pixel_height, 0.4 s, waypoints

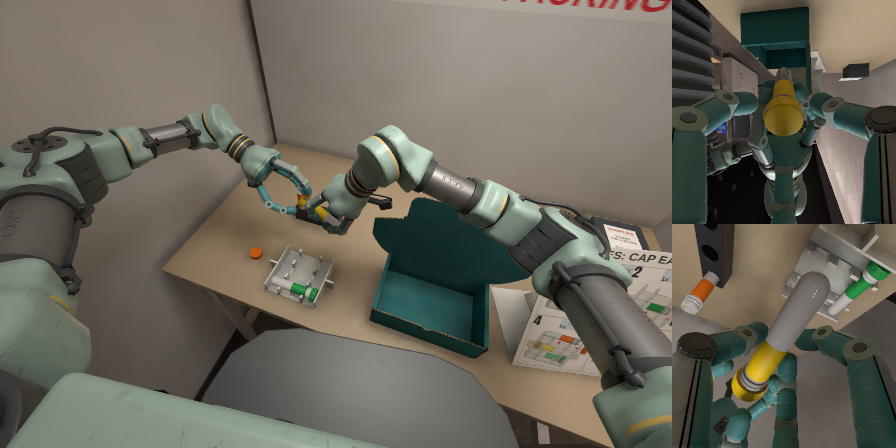R -26 461 406, -44 87 22, -46 0 -89, 23, tips 0 -24 147, 13 11 144, -13 11 144. L -81 429 441, 77 50 -40, 19 41 89, 51, tips 0 33 146, 29 -17 146, -29 -17 147. Base. Camera 666, 0 77 64, 100 0 0

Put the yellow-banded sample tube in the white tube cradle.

R322219200499499497485t500512495i493492496m505492496 L279191237502497515499t500499500i500500500m500500500 B500500500
